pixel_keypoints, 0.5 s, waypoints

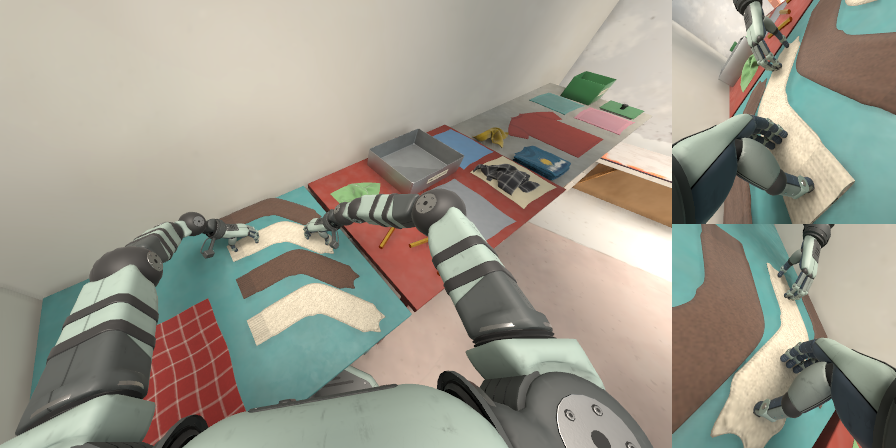R -68 56 815, -1 61 79, -93 -30 22, 62, tips 13 2 105, 18 76 105, 3 77 105, -10 78 102. L -324 75 809, 0 61 79, -85 42 -33, 62, tips 13 -2 104, 18 -76 105, 4 -77 105, -10 -77 102. Base. Head -8 52. Camera 1499, 0 -61 -79

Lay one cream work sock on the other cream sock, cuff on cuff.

R478493507t500500499i500500501m500501500r500500500 L398500503398539500423522505t500500501i500500501m500500500r500500500 E501500
